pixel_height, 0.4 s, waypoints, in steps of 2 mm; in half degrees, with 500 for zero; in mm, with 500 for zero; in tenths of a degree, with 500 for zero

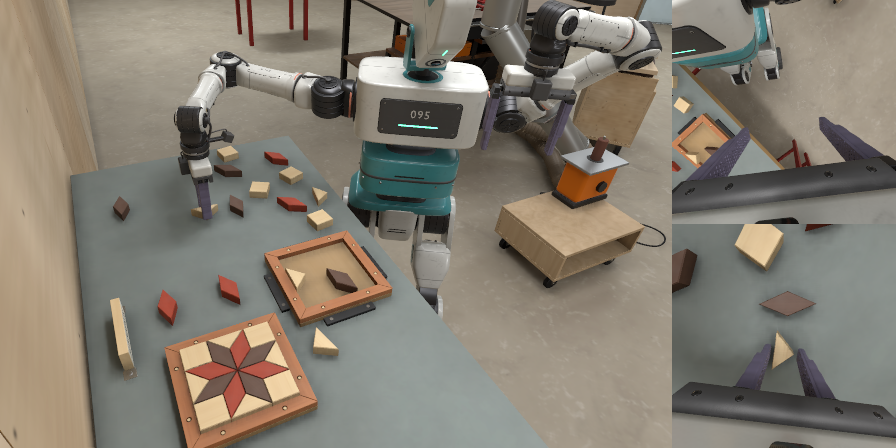R -318 767 1026, 0 100 0, 39 0 -92, 48. L 415 485 916, 0 100 0, 100 0 -9, 128. Base. Camera 1657, 3 62 79, 100 -4 0

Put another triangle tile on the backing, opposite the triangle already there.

R204206447500500500476 B500500500
